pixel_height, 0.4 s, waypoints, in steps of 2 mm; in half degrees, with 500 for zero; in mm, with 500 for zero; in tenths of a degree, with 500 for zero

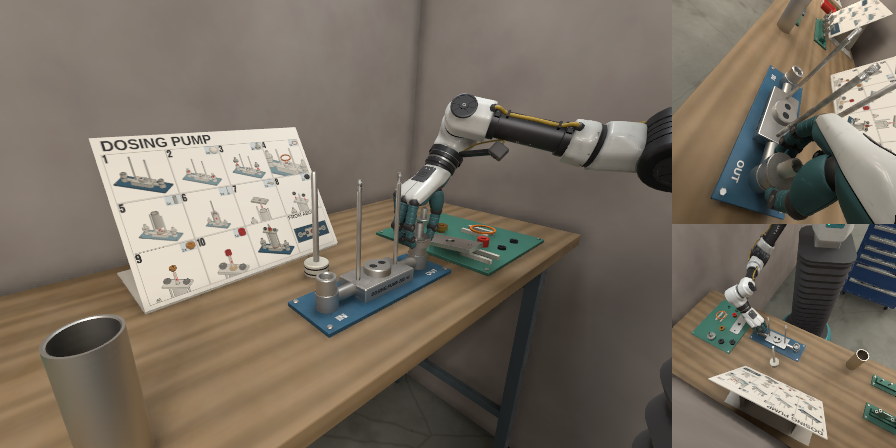R 160 242 618, 0 100 0, -86 0 -51, 38, tips 14 19 124, 24 71 126, 6 73 125, -10 40 65, -22 39 59. Base. Camera 1133, 0 33 95, 100 1 0

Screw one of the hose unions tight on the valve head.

R418236445500587500483t504536488i498483495m500483494r500500496l501501496 B499500500
